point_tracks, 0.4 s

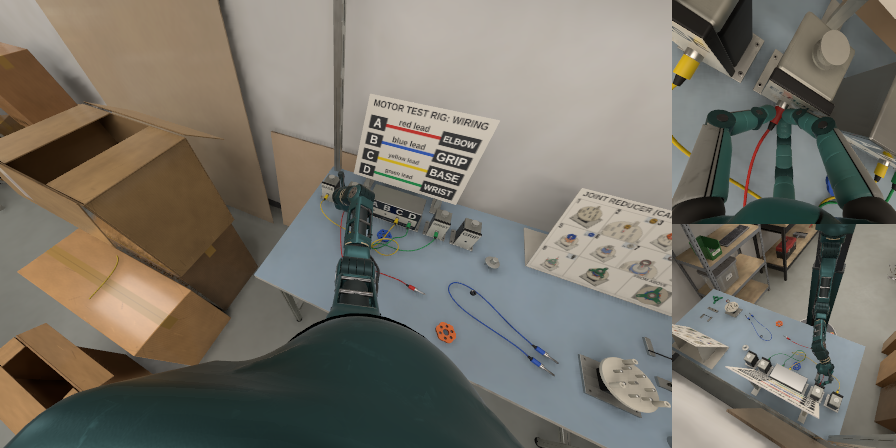R 60 -80 928, 20 11 97, 92 31 -23, 4, tips 0 -20 150, 5 3 153, -4 2 151. Base. Camera 752, 0 -59 -80
0: (344.8, 197.5, 0.811)
1: (346.7, 202.9, 0.931)
2: (352.2, 204.6, 0.925)
3: (0.000, -0.020, 0.150)
4: (0.005, 0.003, 0.153)
5: (-0.004, 0.002, 0.151)
base: (0.000, 0.000, 0.000)

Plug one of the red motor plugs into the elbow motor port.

0: (345.2, 197.1, 0.813)
1: (344.4, 201.4, 0.936)
2: (355.7, 204.9, 0.924)
3: (0.000, 0.003, 0.138)
4: (-0.029, -0.017, 0.120)
5: (0.029, -0.017, 0.122)
